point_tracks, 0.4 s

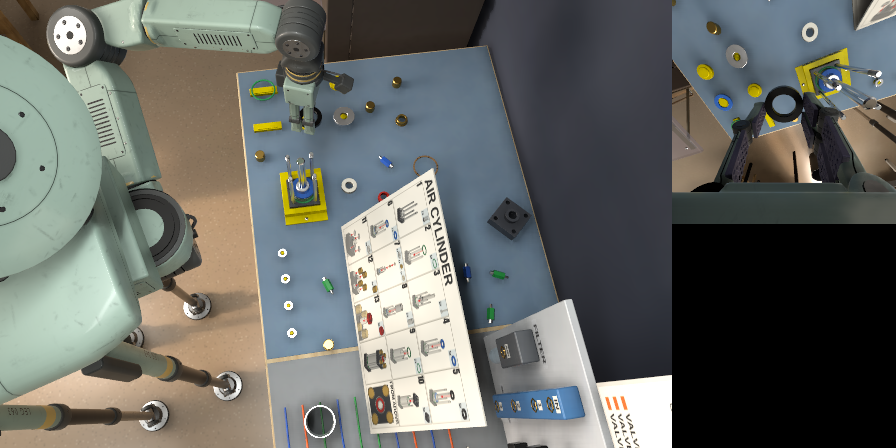R -57 -215 1055, -2 32 95, -22 92 -31, 46. Base. Camera 1938, 2 -33 -95
0: (303.3, 76.7, 0.941)
1: (309.7, 97.6, 1.065)
2: (301.7, 126.9, 1.044)
base: (0.000, 0.000, 0.000)

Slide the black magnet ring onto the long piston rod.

0: (292.4, 111.1, 0.885)
1: (293.2, 130.8, 1.007)
2: (298.8, 159.7, 0.989)
